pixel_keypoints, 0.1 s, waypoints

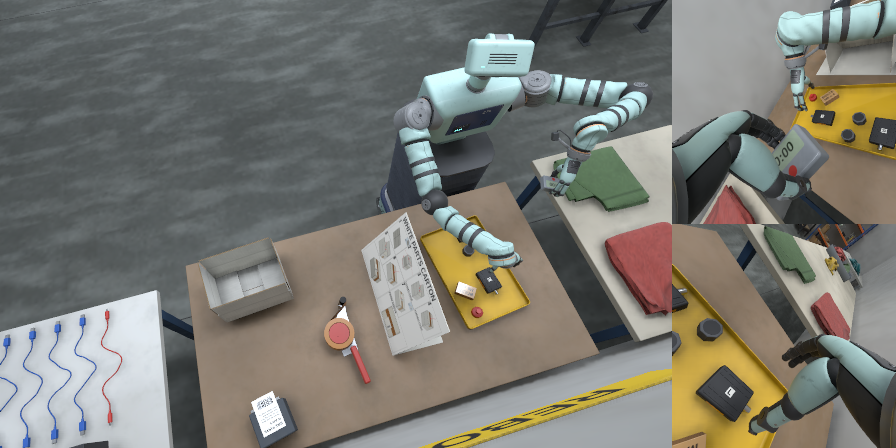R 584 150 1372, -3 55 84, 93 -28 22, 76, tips 13 -5 105, 18 84 105, 4 84 105. L 719 -130 1298, -5 34 94, 17 -92 35, 45, tips 13 -9 104, 18 -67 105, 3 -67 105. Base. Camera 1480, -2 -43 -90

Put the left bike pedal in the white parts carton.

R672547542650577539669565537t500500500i500500500m500500500 L752405505730417503731439510t501478496i500514498m500508498 B500500500
